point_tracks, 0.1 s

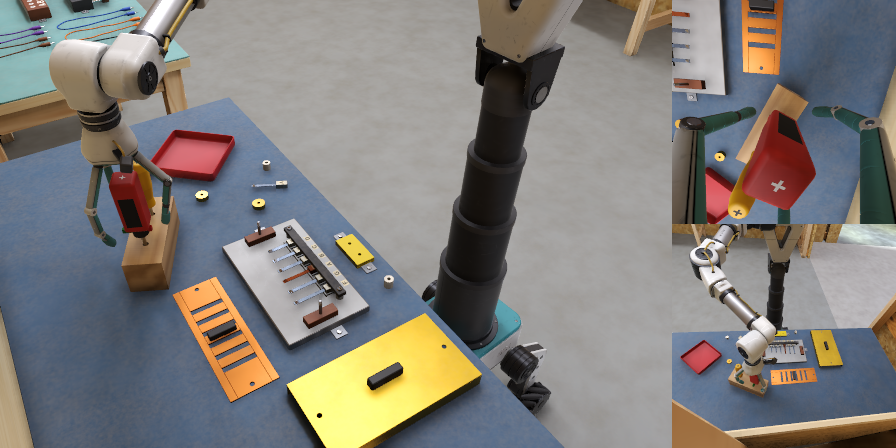R -360 -6 1027, 0 75 67, -99 7 -8, 97, tips 0 -55 199, 48 28 199, -48 27 199. Base. Camera 808, 0 -75 -67
0: (114.7, 164.8, 0.947)
1: (165.5, 217.6, 1.032)
2: (97.8, 222.2, 1.023)
3: (0.000, -0.055, 0.199)
4: (0.048, 0.028, 0.199)
5: (-0.048, 0.027, 0.199)
base: (0.000, 0.000, 0.000)

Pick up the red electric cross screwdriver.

0: (111.7, 162.7, 0.945)
1: (162.9, 215.8, 1.029)
2: (94.8, 220.3, 1.020)
5: (-0.048, 0.028, 0.199)
